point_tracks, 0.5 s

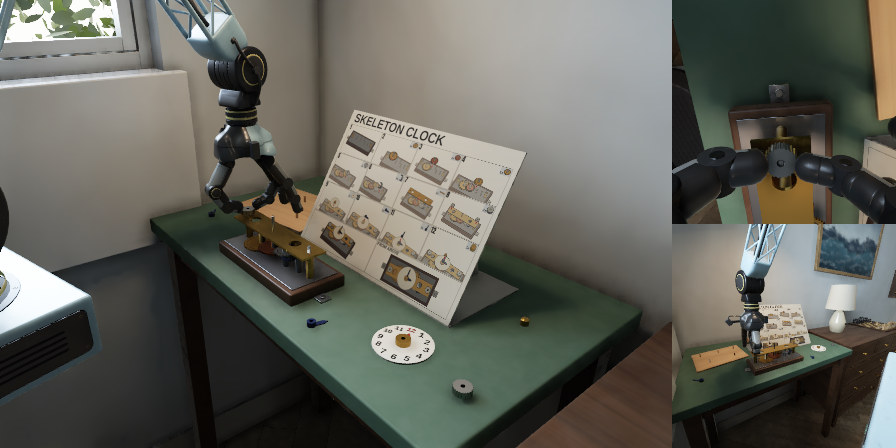R -178 -31 1076, 1 92 40, 86 -21 47, 19, tips 0 -24 158, 30 94 176, 0 19 160, -30 96 176. Base. Camera 494, 0 -92 -40
0: (243.3, 150.6, 1.028)
1: (238.7, 209.6, 1.066)
2: (256.7, 205.8, 1.085)
3: (0.000, -0.024, 0.158)
4: (0.030, 0.094, 0.176)
5: (0.000, 0.019, 0.160)
6: (-0.030, 0.096, 0.176)
base: (0.000, 0.000, 0.000)

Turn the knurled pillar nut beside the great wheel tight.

0: (243.0, 152.1, 1.029)
1: (244.4, 213.8, 1.053)
2: (250.0, 204.5, 1.100)
3: (0.000, -0.028, 0.158)
4: (0.030, 0.116, 0.163)
5: (0.000, 0.026, 0.160)
6: (-0.030, 0.120, 0.161)
